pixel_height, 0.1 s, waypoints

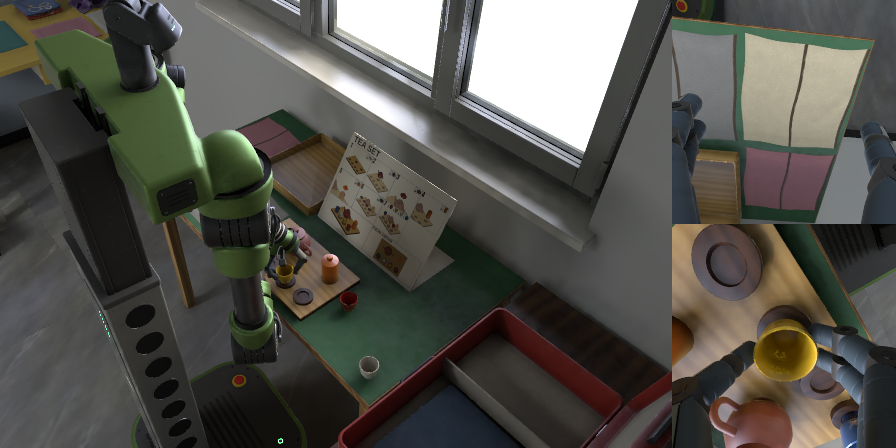R -141 1271 1145, 0 100 0, -99 0 -16, 40, tips 0 -29 145, 12 28 146, -12 29 146. L -518 1114 1598, 0 100 0, -65 0 76, 126, tips 0 75 145, 12 -74 147, -12 -74 147. Base. Camera 1338, 0 69 73, 100 0 0

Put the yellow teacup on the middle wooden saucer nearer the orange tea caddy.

R284271064499501501485t500507498i500495499m500492498 L171130224500500500500 B500500500
